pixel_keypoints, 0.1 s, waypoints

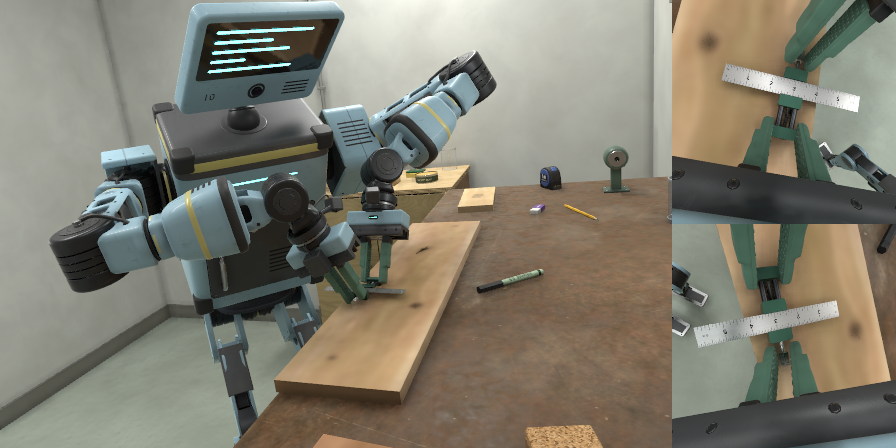R 30 118 900, 54 77 34, 80 -34 -49, 15. L 70 97 974, -8 97 -22, -90 2 43, 25. Camera 370, -14 -96 -24

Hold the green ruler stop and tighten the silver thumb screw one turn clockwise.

R485519490512603494523599502 L541485500532578495542579506
